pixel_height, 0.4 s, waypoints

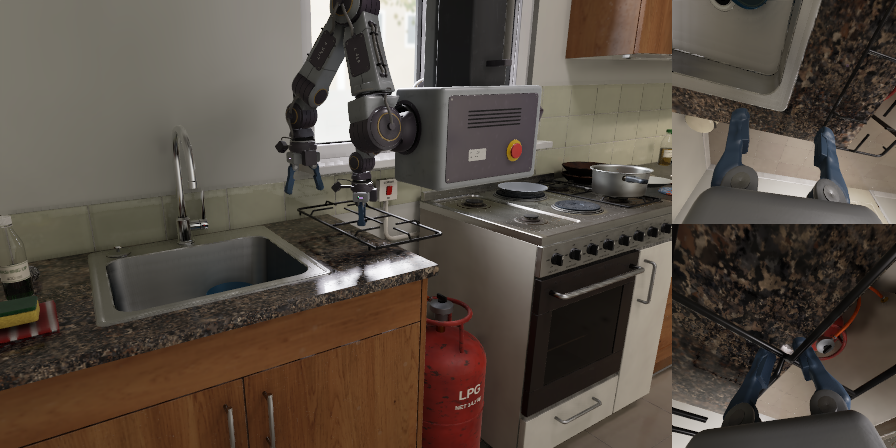R 72 385 1366, 0 100 0, 19 0 98, 20. L -85 238 1156, 0 100 0, 87 0 49, 72. Base. Camera 616, -1 28 96, 100 2 0

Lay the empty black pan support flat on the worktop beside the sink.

R361218234500500500480 L304186379500500500500 B503568500
